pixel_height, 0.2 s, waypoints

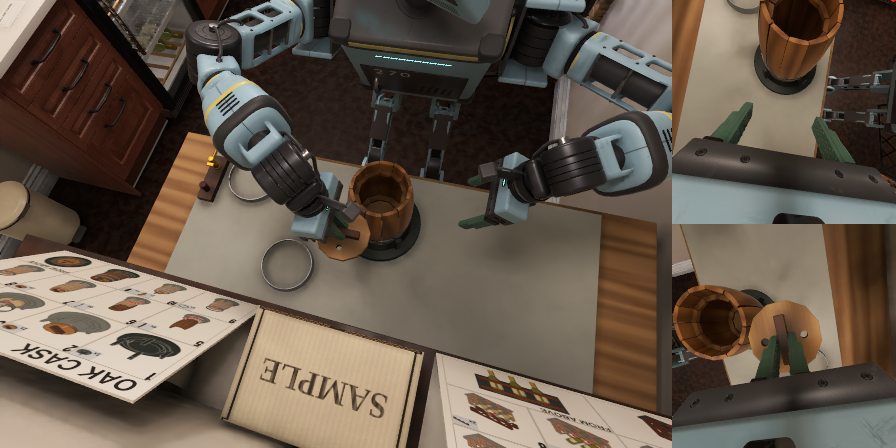R -64 655 238, 29 95 -8, -27 0 -96, 13. L 192 682 294, -46 87 15, 30 -1 95, 84. Base. Camera 929, -10 93 35, 99 11 0

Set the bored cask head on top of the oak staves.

R348203275501500500487 L472204241500497501500 B500500500
